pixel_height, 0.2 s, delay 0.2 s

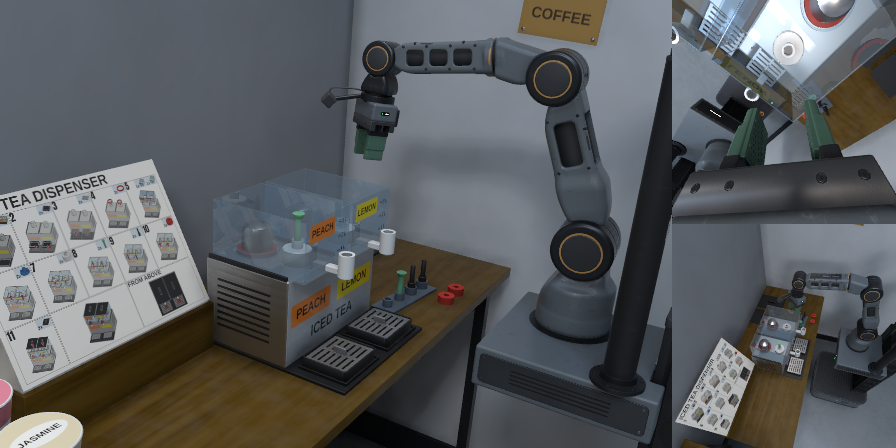R 87 342 1448, -10 99 -4, -34 0 94, 42. Base. Camera 733, 2 33 94, 100 -6 0

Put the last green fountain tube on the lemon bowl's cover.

R395169335503508493500 B500500500
